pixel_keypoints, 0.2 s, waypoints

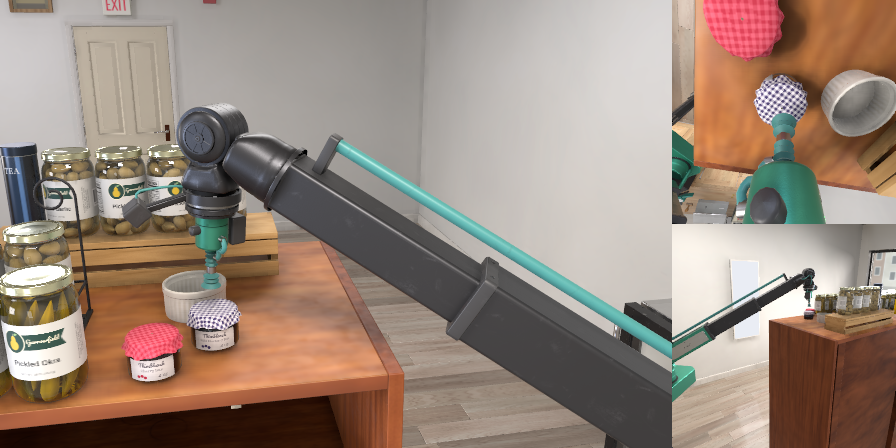R -158 78 768, -8 95 31, -70 -27 66, 40. Camera 1789, 0 -96 -28

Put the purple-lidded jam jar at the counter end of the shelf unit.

R376479509391625508364601508
